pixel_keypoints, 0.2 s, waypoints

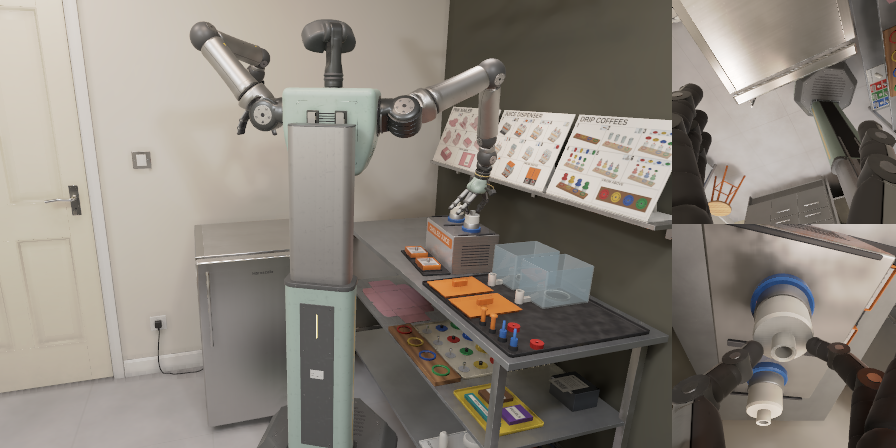R 573 -58 1955, -10 89 44, -91 10 -41, 36, tips 0 -27 145, 23 100 131, 0 27 147, -23 102 130. L -333 -393 1985, -1 96 27, 98 6 -19, 126, tips 0 76 145, 23 -74 147, 0 -74 147, -23 -74 147. Base. Camera 728, 1 -96 -27

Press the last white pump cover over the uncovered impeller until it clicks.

R642432497639472494632473499t500510497i500498501m500485495r500498502 L420317500 B500500500
